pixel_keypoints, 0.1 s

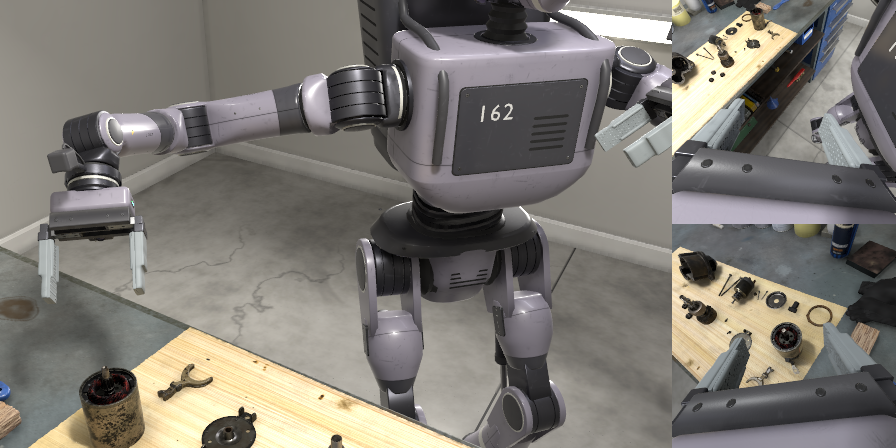R -294 77 825, 14 92 -36, -99 9 -14, 94. L 386 -106 917, -79 58 19, 1 -30 95, 94. Camera 662, 1 -87 -49

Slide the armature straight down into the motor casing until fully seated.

R258446501306571501211586501 L857301500
